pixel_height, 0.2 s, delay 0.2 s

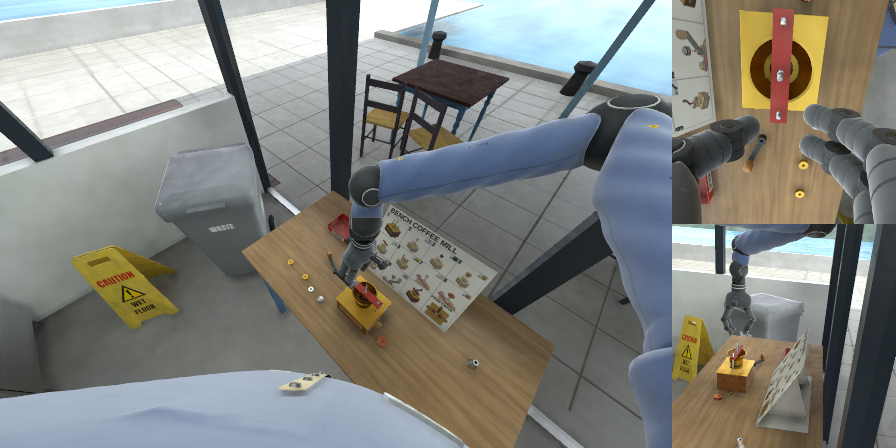R 65 699 372, -2 100 1, -72 0 -70, 37, tips 0 -33 177, 15 27 178, -15 26 178. Camera 949, 0 77 64, 100 0 0

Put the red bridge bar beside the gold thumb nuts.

R367280241498500500480t500514496i500489497m500490497
